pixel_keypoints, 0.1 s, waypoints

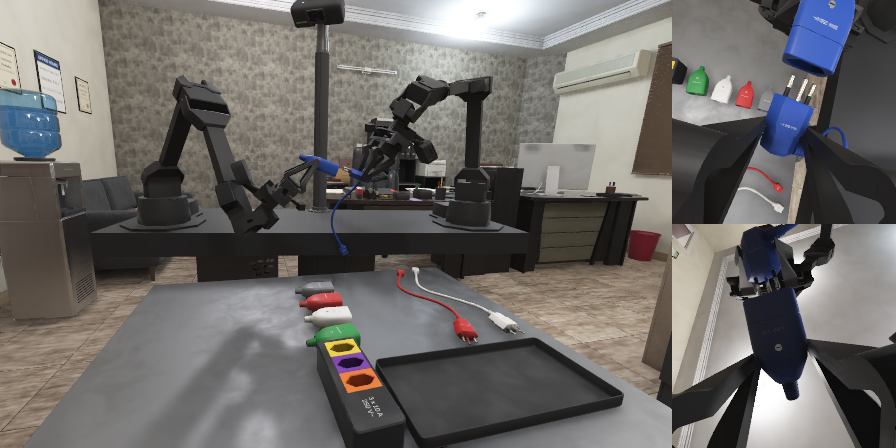R -49 -130 651, 72 -69 -7, -14 -24 96, 42. L 61 -106 672, -56 81 16, -19 -31 93, 34. Camera 296, 3 -98 -20

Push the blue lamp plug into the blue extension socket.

R437466502476407507475407494 L558357502523425495528430509
